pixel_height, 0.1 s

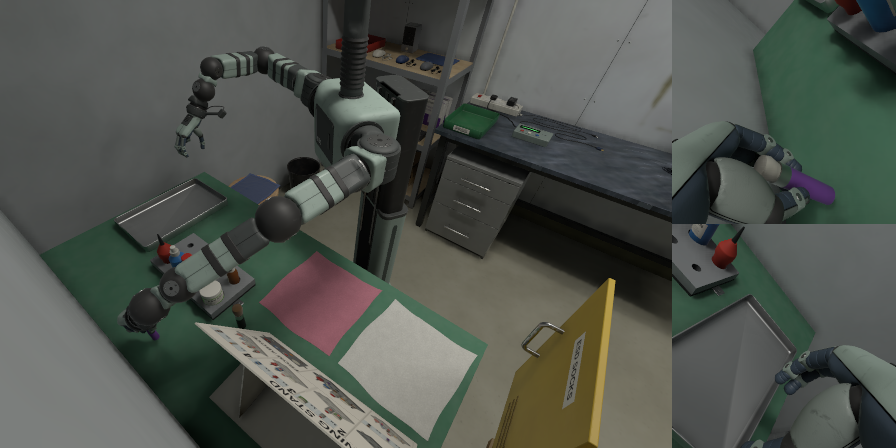R -468 613 1005, 0 100 0, -63 0 -78, 54, tips 13 6 104, 20 73 105, 6 73 105, -9 33 56. L -417 737 399, 0 100 0, 92 0 -40, 8, tips 13 -31 103, 20 -54 105, 5 -49 104, -8 -34 50. Base. Camera 801, 3 68 73, 100 -4 0

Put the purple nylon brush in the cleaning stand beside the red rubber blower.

R193149187500500500501t500499500i500500500m500501500r500500500 L142318107500500500492t501488496i498511497m500505499r500499498 B500500500
